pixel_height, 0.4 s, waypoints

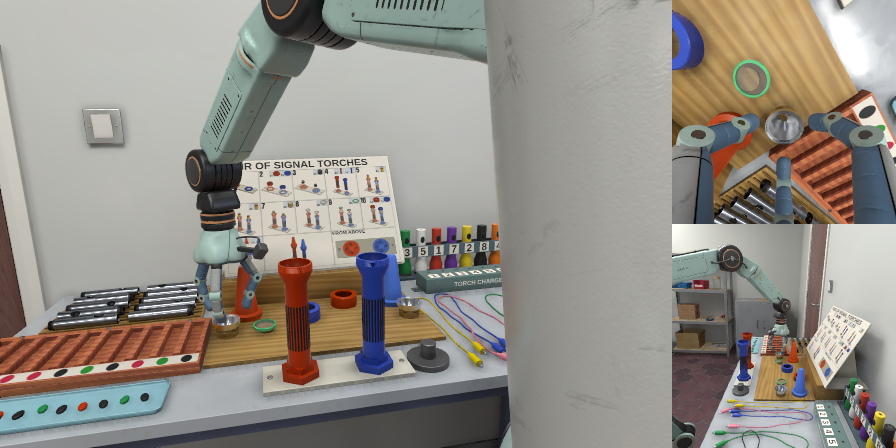R -212 288 699, 0 100 0, -84 0 -54, 59, tips 0 -38 146, 33 19 146, -33 18 146. Base. Camera 351, -1 19 98, 100 3 0

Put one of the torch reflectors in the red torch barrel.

R226317041500500500501t500500500i500500500m500500500 B500500500
